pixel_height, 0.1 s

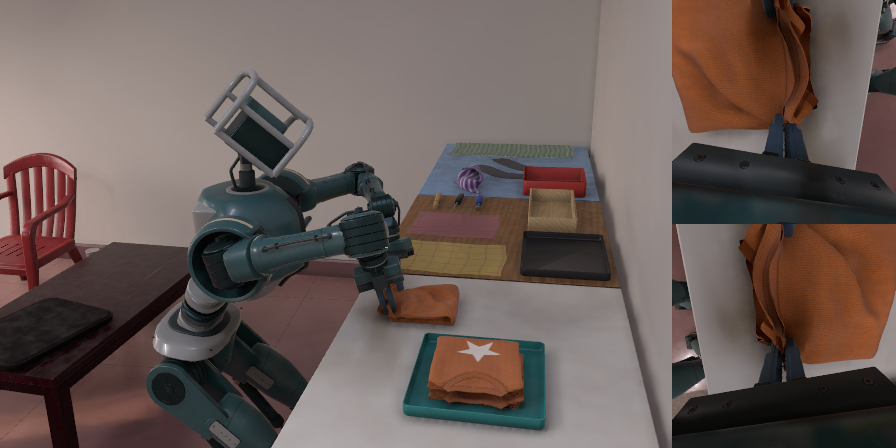R 104 754 1656, 27 96 9, 96 -27 0, 7. L 133 753 1788, 17 96 -23, -84 26 47, 5. Base. Camera 781, -1 31 95, 100 3 0

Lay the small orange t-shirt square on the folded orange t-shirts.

R389303037500501502498 L397282038501498502499 B500500500
